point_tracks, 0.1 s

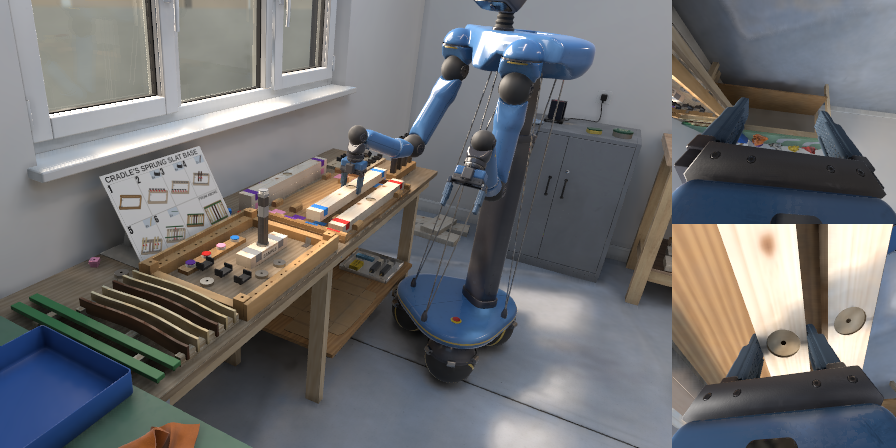R 61 -143 2084, -11 89 43, 87 29 -39, 59. L 387 -57 1616, -37 92 -12, 84 28 -47, 94. Base. Camera 790, 7 -91 -41
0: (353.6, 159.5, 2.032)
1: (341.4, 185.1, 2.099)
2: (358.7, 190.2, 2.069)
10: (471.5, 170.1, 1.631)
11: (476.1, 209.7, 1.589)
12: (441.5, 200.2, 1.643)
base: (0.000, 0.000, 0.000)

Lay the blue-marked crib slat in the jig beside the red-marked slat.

0: (354.1, 161.6, 2.036)
1: (342.5, 187.3, 2.101)
2: (357.6, 192.0, 2.075)
10: (471.6, 170.0, 1.631)
11: (476.2, 209.6, 1.589)
12: (441.6, 200.1, 1.643)
